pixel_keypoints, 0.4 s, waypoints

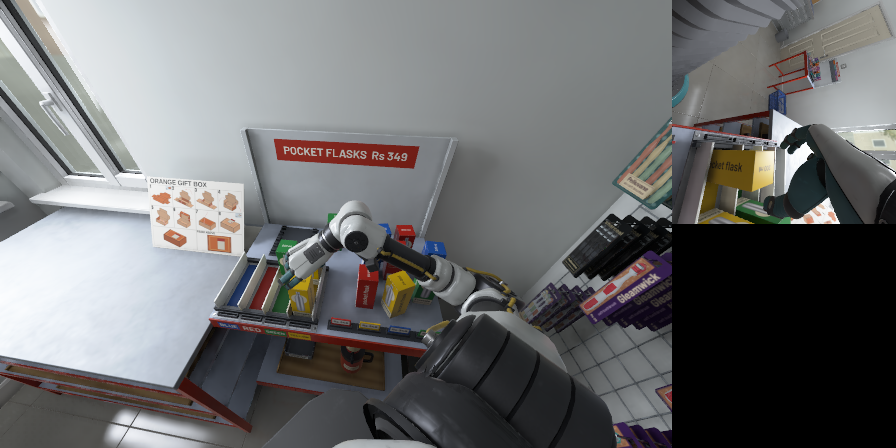R -96 131 593, -38 41 83, -70 46 -55, 70, tips 15 4 124, 24 89 125, 6 89 125, -10 40 66, -21 39 60. Base. Head -40 40. Camera 674, 0 -76 -65

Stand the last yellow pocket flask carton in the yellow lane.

R473538530491554512455564567t500500500i500500500m499500500l500500500 B501500500 E505500
